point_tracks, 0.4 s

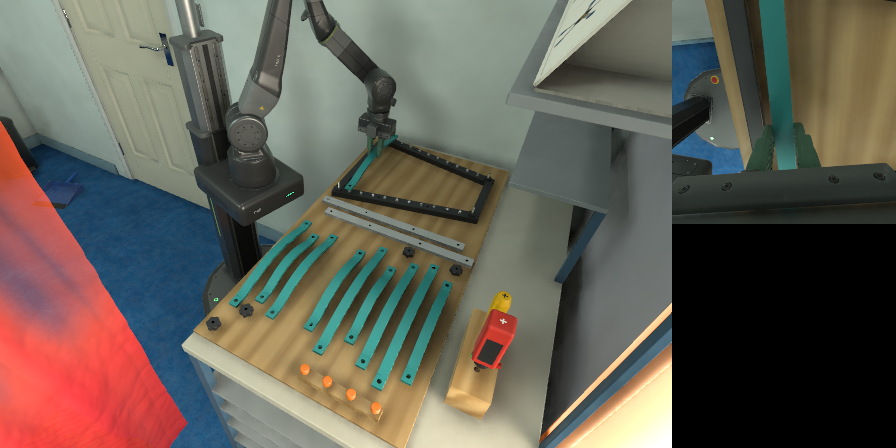R 128 -236 1269, -1 74 67, 88 33 -35, 21. Base. Camera 745, 1 -74 -67
0: (376.7, 117.6, 1.189)
1: (368.0, 149.6, 1.277)
2: (379.4, 152.9, 1.262)
base: (0.000, 0.000, 0.000)

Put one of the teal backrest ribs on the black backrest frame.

0: (376.5, 118.6, 1.189)
1: (370.8, 151.4, 1.273)
2: (376.4, 153.0, 1.266)
